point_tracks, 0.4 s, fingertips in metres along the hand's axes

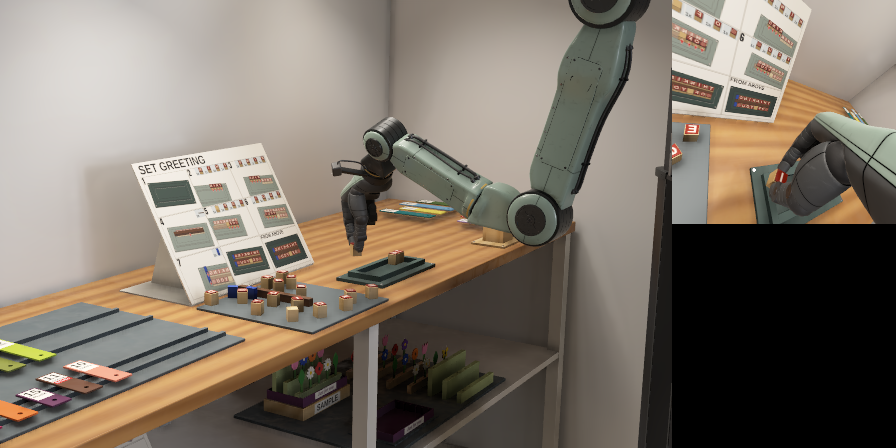R 42 37 2196, -1 98 20, -28 -19 94, 6, tips 20 38 148, 21 73 150, 9 54 78, -14 50 69. Base. Camera 1419, 1 -98 -20
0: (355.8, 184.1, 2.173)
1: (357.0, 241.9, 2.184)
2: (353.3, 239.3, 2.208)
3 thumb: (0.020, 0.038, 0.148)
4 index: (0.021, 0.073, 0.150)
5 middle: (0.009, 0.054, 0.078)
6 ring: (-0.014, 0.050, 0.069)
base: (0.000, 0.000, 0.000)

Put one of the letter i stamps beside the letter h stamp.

0: (376.8, 181.6, 2.245)
1: (378.7, 237.0, 2.261)
2: (372.7, 235.4, 2.276)
3 thumb: (0.020, 0.045, 0.147)
4 index: (0.022, 0.068, 0.148)
5 middle: (0.008, 0.053, 0.078)
